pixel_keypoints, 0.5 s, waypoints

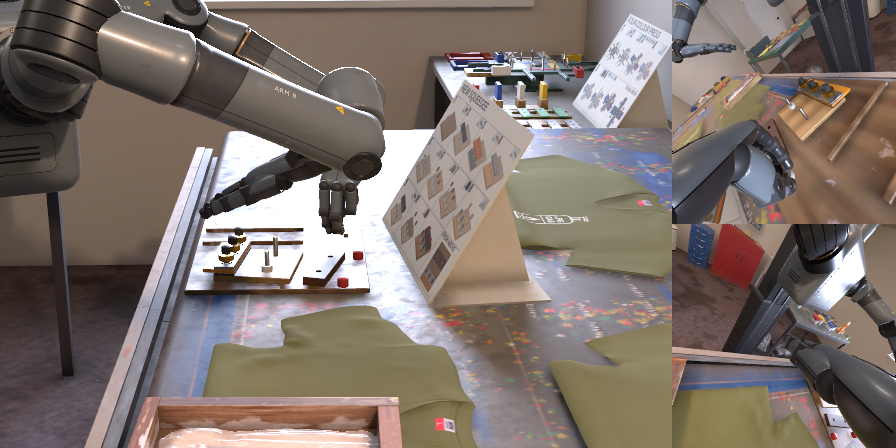R -83 25 1405, -3 94 35, -79 -24 57, 28, tips 58 103 74, 33 143 96, 6 153 101, -22 145 97. L 0 -1 1916, 0 95 32, 28 -31 91, 8, tips 17 -33 123, 25 -59 124, 6 -57 125, -13 -41 58. Base. Camera 657, 0 -95 -32

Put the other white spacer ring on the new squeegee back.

R434391500449535499417520501t500500500i500500500m500501500r500500500 L450386468451487466450493470t501490496i500505499m500505498r500499499 B500500500
